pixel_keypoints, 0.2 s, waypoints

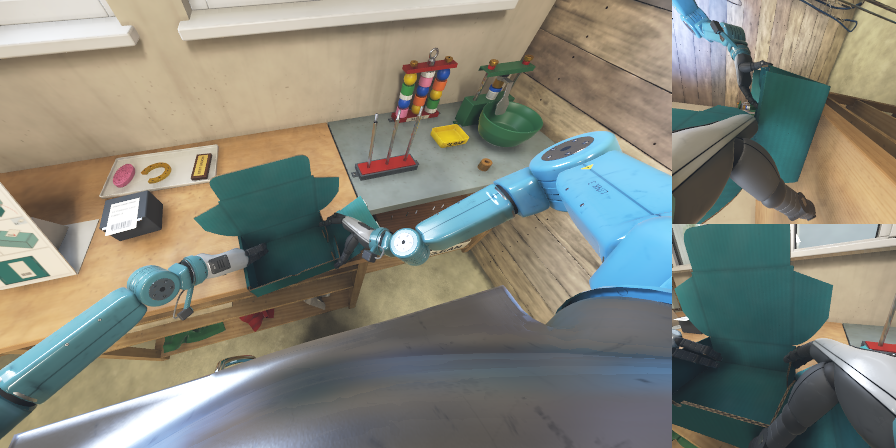R -15 54 617, -68 49 54, -28 -86 43, 96, tips 14 -16 120, 24 108 123, 2 113 122. L -256 90 632, -6 -5 100, -95 31 -4, 91, tips 15 5 124, 21 -104 125, 4 -99 125. Base. Head -15 57. Camera 608, 0 -54 -84

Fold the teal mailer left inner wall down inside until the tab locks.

R525495504498558501487501503t501500500i497500500m502498501 L389558483390553485425536487t500500500i500498499 B500500500
